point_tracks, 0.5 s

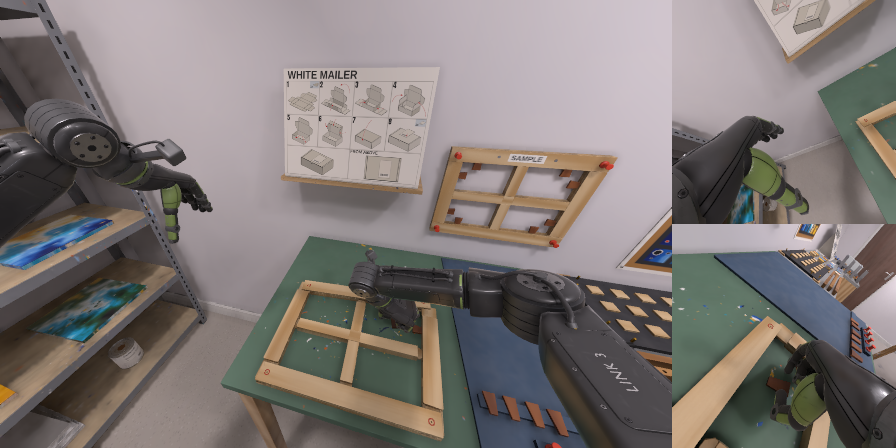R 170 273 638, -1 77 64, 100 7 -6, 15, tips 17 26 106, 18 68 108, 7 44 74, -10 40 66, -22 39 60. L -307 -7 476, 0 84 55, -5 55 -83, 96, tips 15 12 123, 21 -106 124, 4 -106 125, -13 -107 122, -28 -104 102. Base. Camera 589, 0 -84 -54
0: (403.3, 295.1, 0.561)
1: (388.5, 318.1, 0.640)
2: (400.9, 319.3, 0.637)
3: (0.017, 0.026, 0.106)
4: (0.018, 0.068, 0.108)
5: (0.007, 0.044, 0.074)
6: (-0.010, 0.040, 0.066)
7: (-0.022, 0.039, 0.060)
10: (167.2, 164.5, 0.410)
11: (172.6, 236.0, 0.428)
12: (204.9, 206.4, 0.525)
13: (0.015, 0.012, 0.123)
14: (0.021, -0.106, 0.124)
15: (0.004, -0.106, 0.125)
16: (-0.013, -0.107, 0.122)
17: (-0.028, -0.104, 0.102)
base: (0.000, 0.000, 0.000)

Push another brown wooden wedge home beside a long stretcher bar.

0: (405.7, 286.6, 0.545)
1: (390.3, 311.3, 0.623)
2: (402.7, 312.4, 0.621)
7: (-0.021, 0.039, 0.060)
